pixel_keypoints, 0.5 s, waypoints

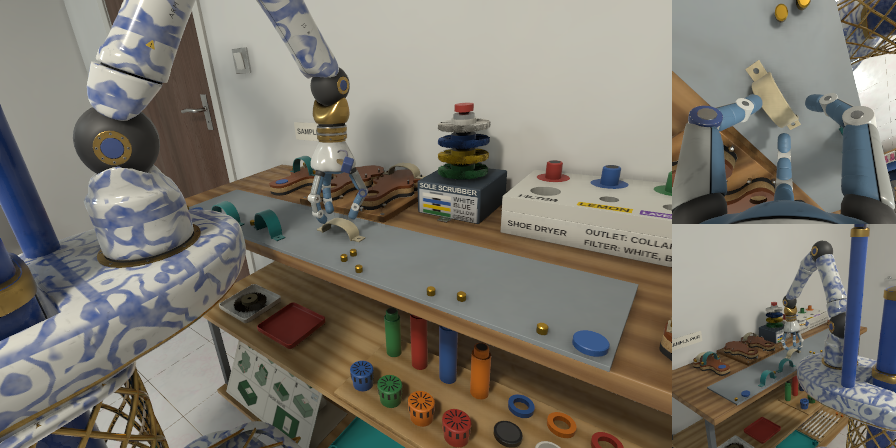R -2 -25 835, 4 94 33, -98 -3 21, 57, tips 0 -37 147, 32 18 147, -32 18 146. Base. Camera 370, -10 -91 -40

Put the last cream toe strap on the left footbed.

R501393508519478509487477507i500500500m500500500
